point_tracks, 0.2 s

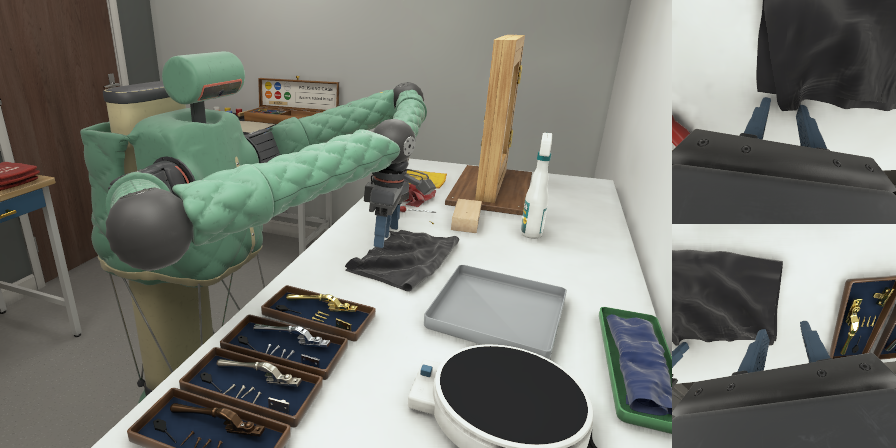R 98 27 1078, -7 92 39, -29 36 -89, 45. L 147 10 1379, 0 92 38, -62 30 -72, 37. Base. Camera 558, 0 -92 -39
0: (387.1, 182.5, 1.030)
1: (383.8, 229.9, 1.106)
2: (377.6, 241.4, 1.049)
10: (390.5, 184.9, 1.333)
11: (382.8, 229.7, 1.358)
12: (394.3, 223.3, 1.399)
base: (0.000, 0.000, 0.000)

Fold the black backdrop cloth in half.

0: (387.1, 182.6, 1.030)
1: (383.8, 229.9, 1.106)
2: (377.5, 241.4, 1.049)
10: (391.2, 186.2, 1.333)
11: (383.0, 230.8, 1.359)
12: (394.4, 224.5, 1.400)
